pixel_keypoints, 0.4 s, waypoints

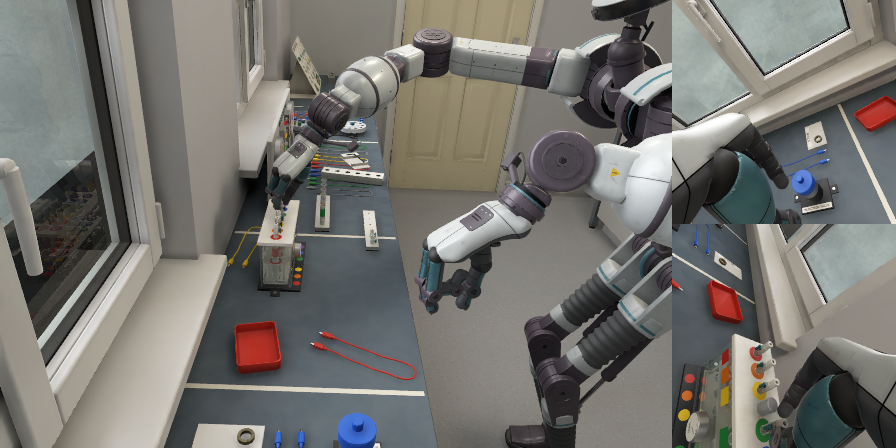R -140 -60 1345, -32 76 56, -58 31 -76, 4, tips 21 40 153, 24 76 155, 9 54 86. L 169 115 787, -4 88 47, 96 -9 26, 15, tips 22 -34 153, 23 -83 155, 9 -54 93. Base. Camera 777, 4 -88 -48

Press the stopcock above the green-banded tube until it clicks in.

R457393498450451498442456494t500496500i500504500m499500506 L623508500620610499601615501t500500500i500500500m500500500 B500500500
